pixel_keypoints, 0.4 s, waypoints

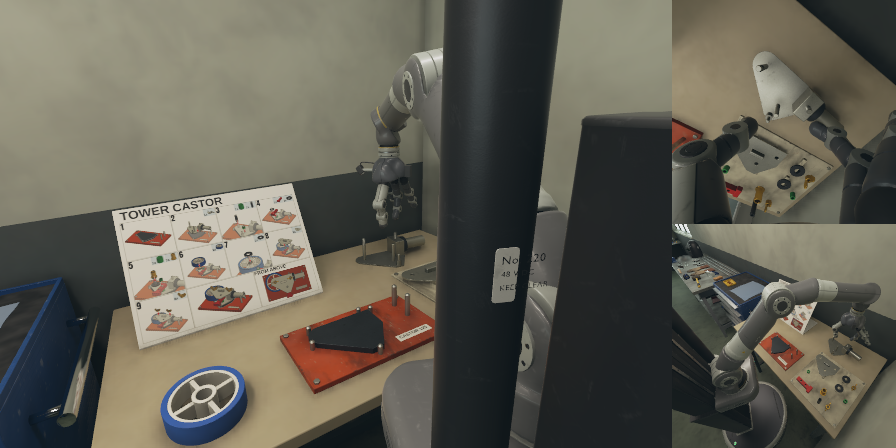R 159 -22 1026, 5 96 28, 53 -27 81, 66, tips 0 -46 176, 30 125 157, 0 44 178, -30 125 157. Base. Camera 435, -6 -95 -31

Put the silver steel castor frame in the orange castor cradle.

R553432523556497512551485531t500500500i500500500m500500500r500500500 B500500500
